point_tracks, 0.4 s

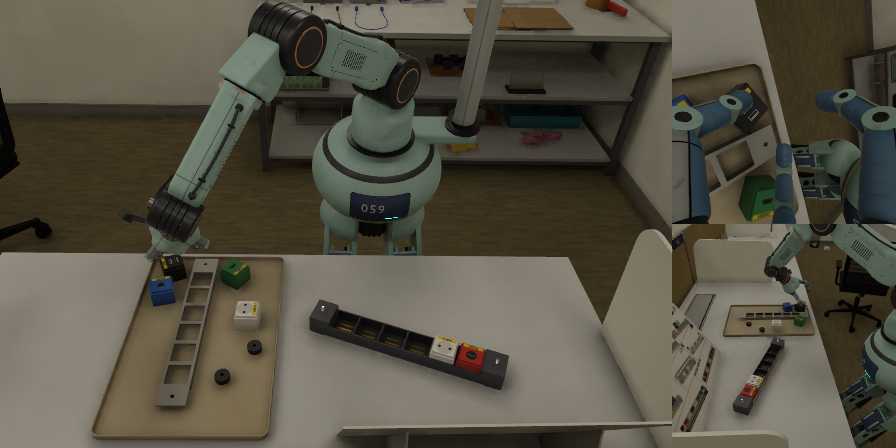R -336 30 1176, -28 18 94, 67 -67 32, 66, tips 0 -41 147, 35 20 147, -36 21 147. Base. Camera 855, 2 -79 -62
0: (173.9, 227.6, 1.063)
1: (157.4, 251.7, 1.162)
2: (188.8, 223.6, 1.190)
3: (0.000, -0.041, 0.147)
4: (0.035, 0.020, 0.147)
5: (-0.036, 0.021, 0.147)
base: (0.000, 0.000, 0.000)

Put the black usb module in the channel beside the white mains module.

0: (168.3, 229.9, 1.080)
1: (150.6, 254.7, 1.176)
2: (180.5, 225.8, 1.207)
